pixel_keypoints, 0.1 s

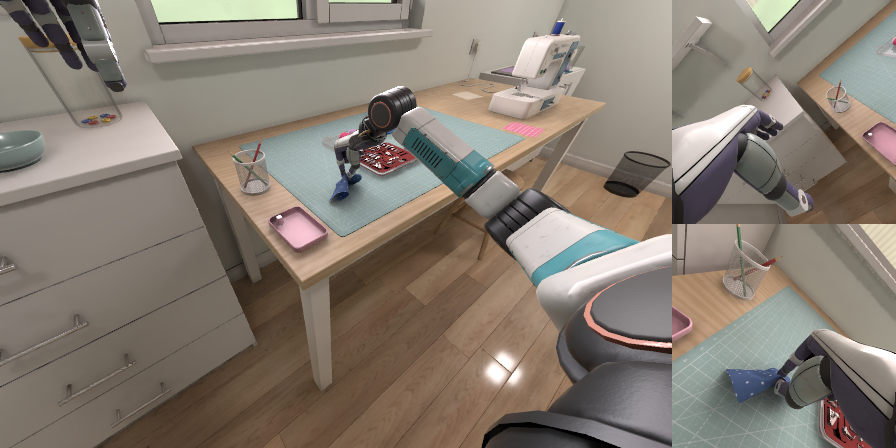R 27 -131 681, -2 74 67, -64 -53 56, 0, tips 15 41 121, 17 55 121, 7 32 70, -8 29 64, -17 31 56. L -229 -159 255, 0 76 65, 61 52 -60, 93, tips 15 10 122, 21 -103 119, 4 -105 123, -13 -106 119, -28 -102 98. Camera 1180, 0 -76 -65

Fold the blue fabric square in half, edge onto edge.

R516365489514432498507424501t501510497i502489496m500500501r500500499l501500501 L171075504276276503268252502
